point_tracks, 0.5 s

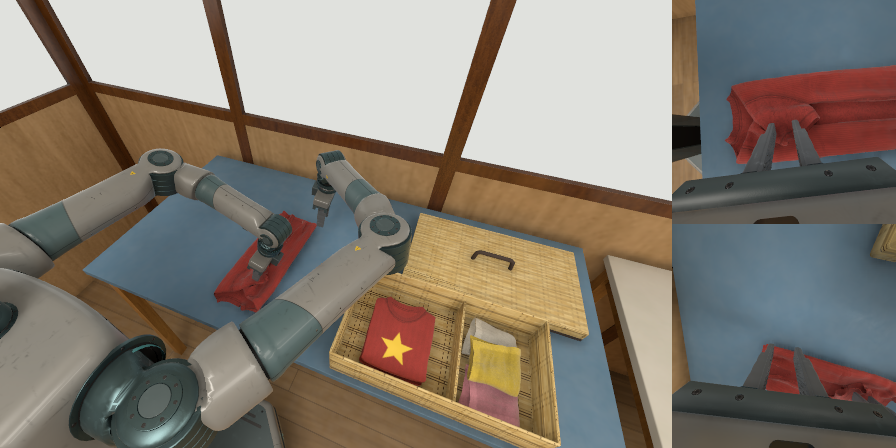R -47 -20 1064, -13 57 81, -30 76 -58, 37. L -250 157 992, -35 54 77, 38 -67 64, 31. Base. Camera 1658, 1 -69 -72
0: (325.2, 195.3, 0.967)
1: (324.3, 211.4, 1.081)
2: (319.0, 223.5, 1.048)
10: (264.8, 254.4, 0.900)
11: (262.6, 265.3, 1.008)
12: (254.2, 277.3, 0.976)
base: (0.000, 0.000, 0.000)

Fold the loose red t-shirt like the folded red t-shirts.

0: (325.2, 195.2, 0.967)
1: (324.3, 211.4, 1.081)
2: (319.0, 223.5, 1.048)
10: (264.3, 246.5, 0.881)
11: (263.0, 259.1, 0.990)
12: (254.5, 271.1, 0.957)
